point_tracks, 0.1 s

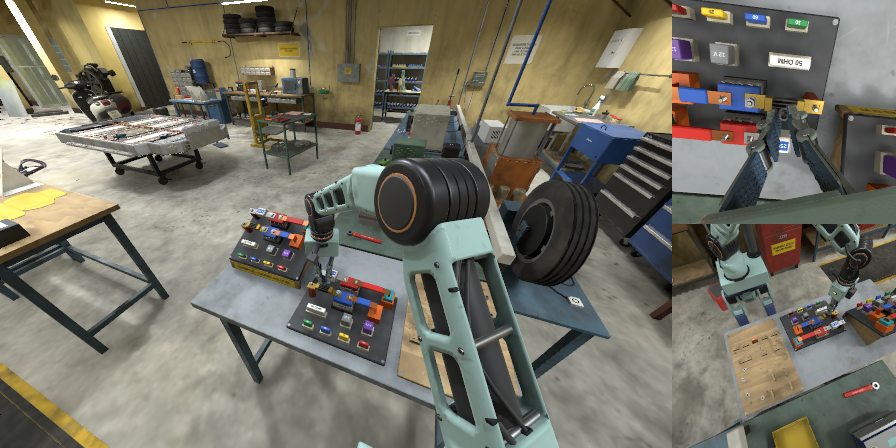R -39 176 736, 0 81 59, -100 0 0, 12. Base. Camera 691, 0 -81 -59
0: (321.9, 249.6, 0.665)
1: (328.0, 276.6, 0.736)
2: (318.3, 276.6, 0.736)
base: (0.000, 0.000, 0.000)

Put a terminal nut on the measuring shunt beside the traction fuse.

0: (310.3, 248.0, 0.677)
1: (315.6, 274.3, 0.749)
2: (309.5, 274.9, 0.747)
